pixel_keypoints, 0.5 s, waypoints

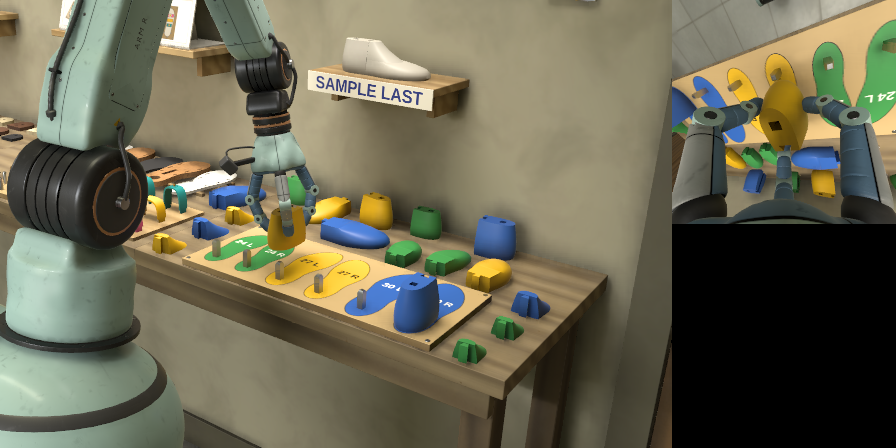R -80 -1 1294, 13 96 24, -12 -23 97, 46, tips 0 -32 146, 28 15 146, -26 15 145. Base. Camera 552, 3 -94 -35

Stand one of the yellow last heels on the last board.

R437406482451521487449509477t500513496i484489493m516491494 B500500500
